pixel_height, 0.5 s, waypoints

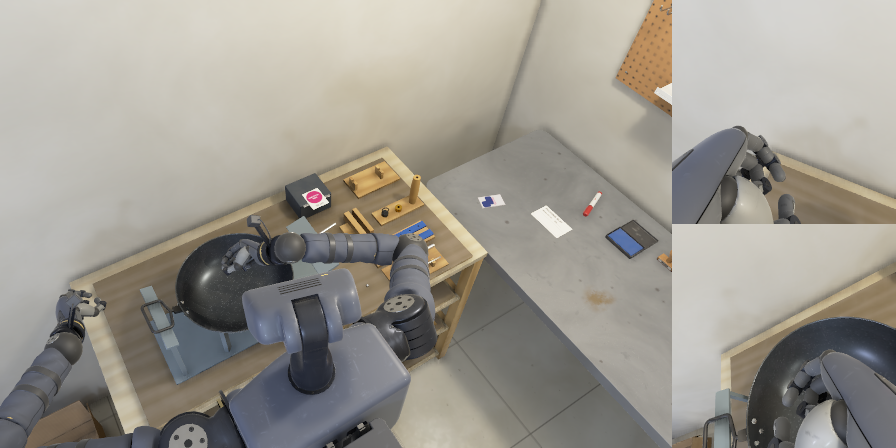R -266 1176 785, -80 48 -36, -16 42 89, 4, tips 18 33 106, 18 61 108, 6 43 74, -10 41 66, -22 39 60. L -569 1200 710, 37 61 70, 89 -1 -46, 6, tips 18 -32 106, 18 -62 108, 6 -43 74, -10 -40 66, -21 -39 59. Base. Camera 1478, 1 78 62, 100 -2 0

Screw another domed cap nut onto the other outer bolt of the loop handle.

R221267302500500500499t500500500i501499499m500500499r500500499l500500500 L093277299437502541499t500500500i500500500m500500500r500500500l500500500 B500500500
